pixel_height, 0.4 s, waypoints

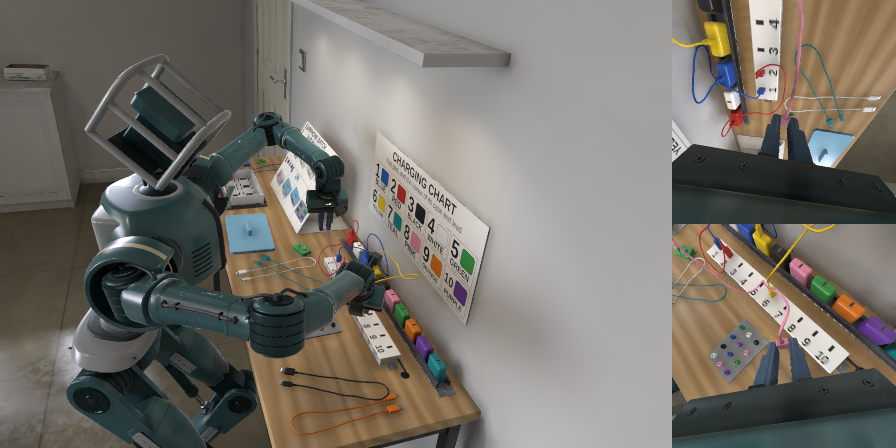R 113 788 1000, 13 82 56, 97 1 -25, 16. L 14 730 1296, -2 97 26, -98 3 -18, 11. Base. Camera 910, 3 49 87, 100 -6 0

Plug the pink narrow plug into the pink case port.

R365314091516440500484 L324225180500500500489 B500500500
